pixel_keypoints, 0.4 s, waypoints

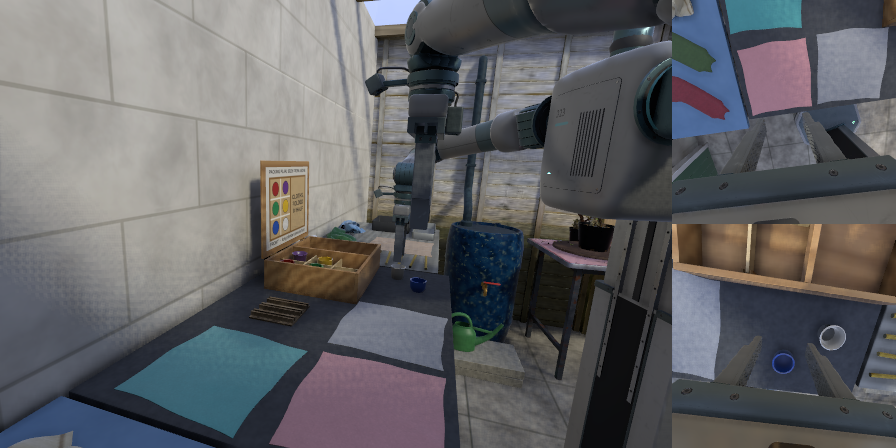R 204 100 1084, -6 98 19, 30 -16 94, 71. L 128 -10 509, -4 98 19, 30 -17 94, 59. Base. Camera 409, 4 -98 -19

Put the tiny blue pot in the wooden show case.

R586517497580578498581564499 L591367499584483500581495499 B499500500
